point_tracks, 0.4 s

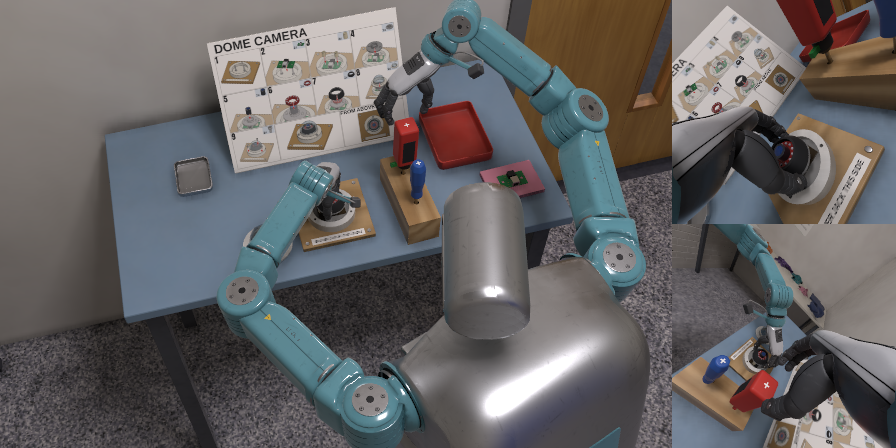R 140 -221 1673, 3 59 81, -96 24 -13, 56, tips 15 11 124, 23 82 126, 7 82 125. L -13 -50 1809, 4 57 82, -11 82 -57, 55, tips 15 -11 125, 24 -82 126, 6 -81 125. Base. Camera 1487, -4 -59 -81
0: (407.6, 67.1, 1.575)
1: (423.5, 107.4, 1.678)
2: (387.1, 115.9, 1.668)
3: (0.015, 0.011, 0.124)
4: (0.023, 0.082, 0.126)
5: (0.007, 0.082, 0.125)
10: (326.3, 164.7, 1.711)
11: (327.0, 214.1, 1.788)
12: (331.2, 185.9, 1.831)
13: (0.015, -0.011, 0.125)
14: (0.024, -0.082, 0.126)
15: (0.006, -0.081, 0.125)
base: (0.000, 0.000, 0.000)

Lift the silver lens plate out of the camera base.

0: (407.7, 67.2, 1.575)
1: (423.7, 107.4, 1.678)
2: (387.2, 116.0, 1.667)
3: (0.015, 0.010, 0.124)
10: (325.8, 158.3, 1.694)
11: (327.0, 205.6, 1.775)
12: (330.4, 182.9, 1.809)
13: (0.016, -0.028, 0.123)
14: (0.023, -0.074, 0.125)
15: (0.006, -0.072, 0.123)
